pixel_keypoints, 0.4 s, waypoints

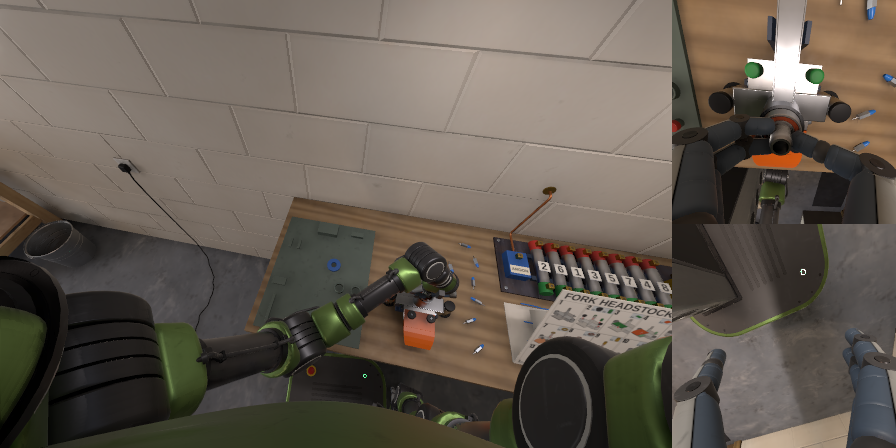R 206 710 958, 3 47 88, 37 -83 42, 126, tips 0 -75 146, 12 74 147, -12 74 147. L 284 219 788, 1 52 85, 98 17 -12, 12, tips 0 14 123, 12 -17 126, -12 -15 127. Base. Camera 1727, 0 -54 -84

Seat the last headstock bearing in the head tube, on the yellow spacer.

R559788501548812501558747501t500500500 L601583510591605508584603506t500498503i500504503m500501501 B500500500
